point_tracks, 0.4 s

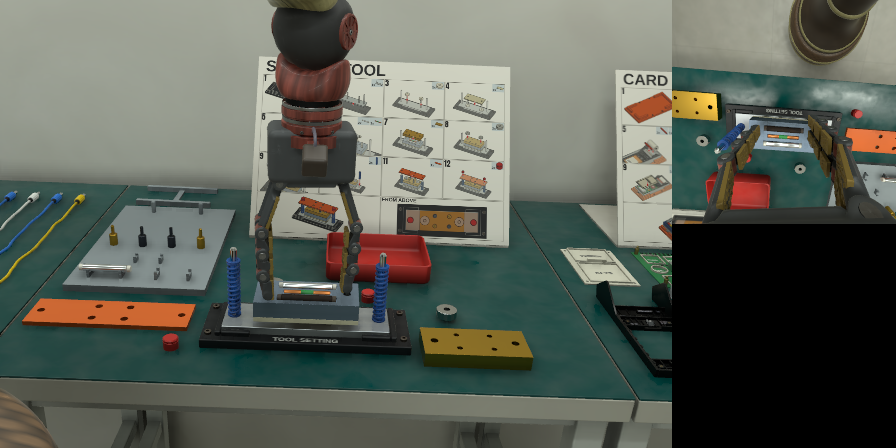R -33 61 770, -4 92 39, -99 1 -12, 78. Camera 1246, 4 -92 -39
0: (309.2, 177.1, 0.723)
1: (348.3, 275.0, 0.776)
2: (263.9, 276.5, 0.763)

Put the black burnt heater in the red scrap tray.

0: (309.0, 190.1, 0.728)
1: (348.0, 286.3, 0.781)
2: (264.1, 288.1, 0.769)
